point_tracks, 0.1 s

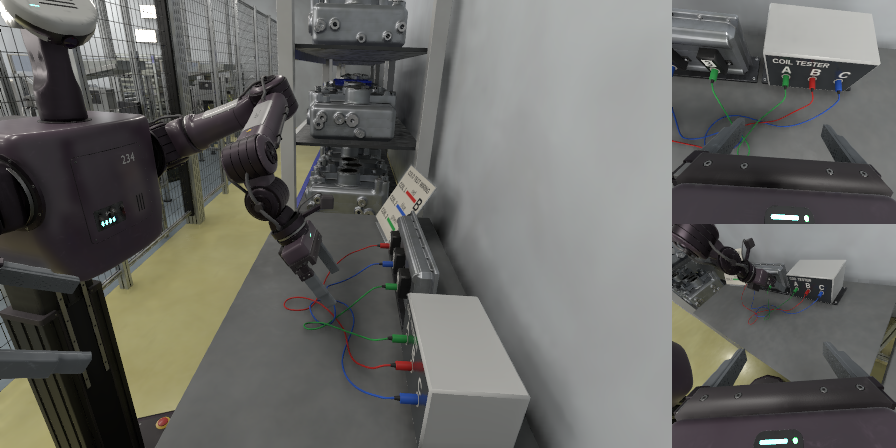R -290 103 389, 58 30 76, 56 53 -64, 110. L -10 116 710, 54 78 30, -6 40 -92, 110. Base. Camera 1433, 3 -92 -40
0: (-97.0, 303.5, 0.298)
1: (63.4, 280.4, 0.431)
2: (73.4, 365.2, 0.348)
10: (294.7, 234.7, 0.674)
11: (327.2, 301.1, 0.651)
12: (331.9, 265.0, 0.770)
base: (0.000, 0.000, 0.000)

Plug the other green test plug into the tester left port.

done
